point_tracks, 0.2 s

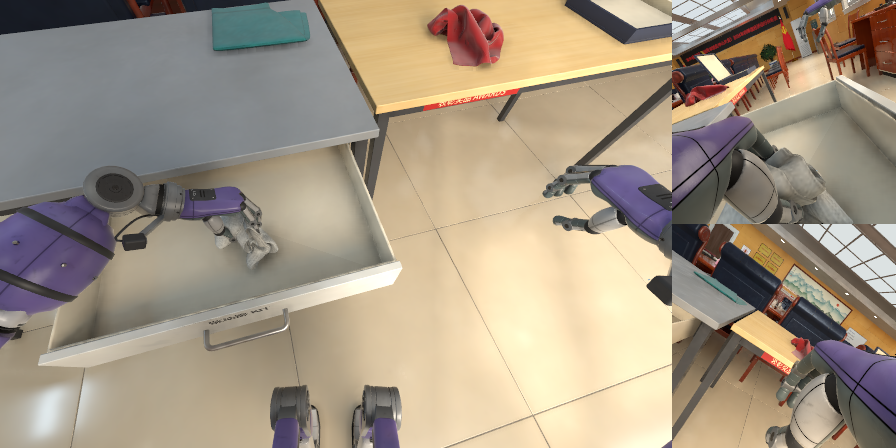R 358 -29 430, -8 10 99, -16 -98 9, 30, tips 15 24 124, 21 69 125, 4 69 125, -12 69 121. L -175 18 543, 31 55 77, -86 51 -3, 17, tips 15 -24 125, 21 -56 127, 4 -56 126, -13 -49 122. Base. Head 0 60. Camera 1191, 0 -50 -87
0: (650.3, 187.1, 0.311)
1: (561.1, 220.1, 0.427)
2: (553.7, 189.8, 0.432)
3: (0.015, 0.024, 0.124)
4: (0.021, 0.069, 0.125)
5: (0.004, 0.069, 0.125)
6: (-0.012, 0.069, 0.121)
10: (209.3, 194.2, 0.450)
11: (241.1, 236.5, 0.542)
12: (256.8, 227.2, 0.543)
13: (0.015, -0.024, 0.125)
14: (0.021, -0.056, 0.127)
15: (0.004, -0.056, 0.126)
16: (-0.013, -0.049, 0.122)
base: (0.000, 0.000, 0.000)
head: (-0.001, 1.049)

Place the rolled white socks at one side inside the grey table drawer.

0: (650.3, 187.1, 0.311)
1: (561.1, 220.1, 0.428)
2: (553.7, 189.8, 0.432)
6: (-0.012, 0.070, 0.121)
10: (208.9, 191.3, 0.437)
11: (243.8, 231.6, 0.533)
12: (253.3, 226.0, 0.533)
13: (0.015, -0.032, 0.124)
14: (0.021, -0.052, 0.125)
15: (0.004, -0.054, 0.125)
16: (-0.012, -0.048, 0.122)
head: (-0.001, 1.047)
